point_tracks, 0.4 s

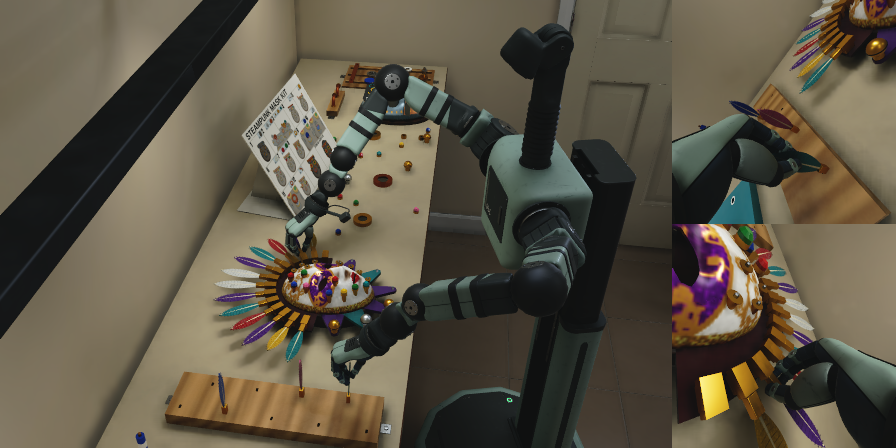R -94 69 1920, -1 80 59, -89 26 -37, 4, tips 14 31 104, 20 48 105, 6 47 105, -8 36 46. L 25 308 1497, 1 81 59, 99 9 -14, 0, tips 13 -32 104, 17 -43 105, 3 -41 105, -10 -38 102. Base. Camera 1249, -1 -81 -59
0: (298.5, 212.2, 1.849)
1: (303.5, 247.9, 1.925)
2: (295.1, 250.4, 1.916)
3: (0.014, 0.031, 0.104)
4: (0.020, 0.048, 0.105)
5: (0.006, 0.047, 0.105)
6: (-0.008, 0.036, 0.046)
10: (347.4, 330.6, 1.426)
11: (352.1, 373.1, 1.495)
12: (342.5, 371.9, 1.498)
13: (0.013, -0.032, 0.104)
14: (0.017, -0.043, 0.105)
15: (0.003, -0.041, 0.105)
16: (-0.010, -0.038, 0.102)
base: (0.000, 0.000, 0.000)

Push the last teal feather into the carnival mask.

0: (298.6, 212.4, 1.848)
1: (303.8, 248.0, 1.924)
2: (294.8, 250.7, 1.914)
3: (0.013, 0.030, 0.104)
4: (0.020, 0.049, 0.105)
5: (0.006, 0.048, 0.105)
6: (-0.008, 0.035, 0.047)
10: (347.5, 319.8, 1.408)
11: (352.2, 363.2, 1.478)
12: (342.5, 362.0, 1.481)
13: (0.014, -0.042, 0.100)
14: (0.017, -0.036, 0.102)
15: (0.004, -0.037, 0.103)
